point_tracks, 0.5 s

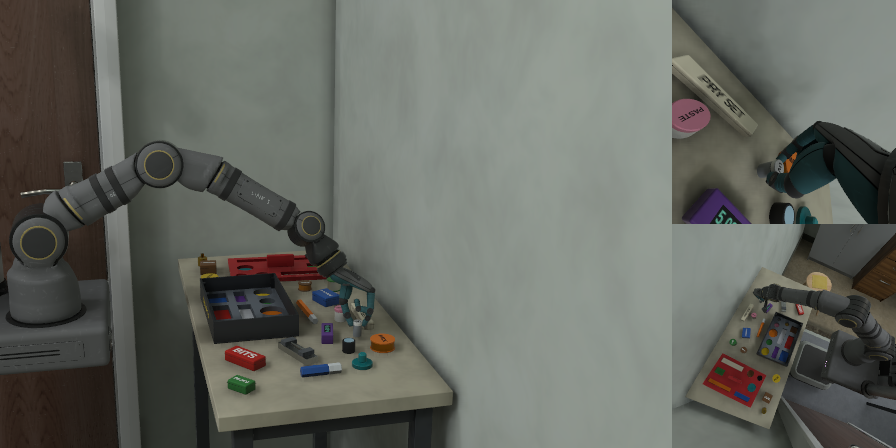R 44 197 1723, -1 100 7, 100 1 0, 6, tips 13 26 104, 13 52 105, 5 37 58. Base. Camera 703, 1 -96 -28
0: (357.6, 261.4, 1.715)
1: (350.4, 320.2, 1.723)
2: (363.4, 320.3, 1.723)
3: (0.013, 0.026, 0.104)
4: (0.013, 0.052, 0.105)
5: (0.005, 0.037, 0.058)
base: (0.000, 0.000, 0.000)

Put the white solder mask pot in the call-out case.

0: (310.8, 234.9, 1.706)
1: (313.3, 294.3, 1.715)
2: (322.6, 292.6, 1.721)
3: (0.014, 0.036, 0.101)
4: (0.015, 0.043, 0.102)
5: (0.005, 0.037, 0.055)
